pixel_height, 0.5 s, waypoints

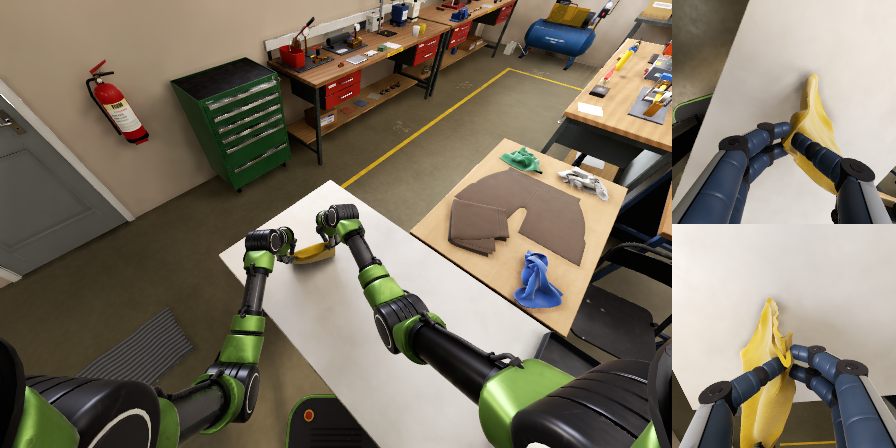R -33 813 552, -3 100 2, 68 4 -73, 3, tips 0 -8 140, 12 14 145, -12 11 145. L -168 806 483, 3 100 8, 36 -9 93, 0, tips 0 16 143, 12 -1 145, -12 1 145. Base. Head 0 52. Camera 1042, 0 79 62, 100 0 0

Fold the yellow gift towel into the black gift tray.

R340233304500505500497t500518490i500479491m500482491 L298244313498515501500t500473486i500521487m500520488 B500500500 E500500
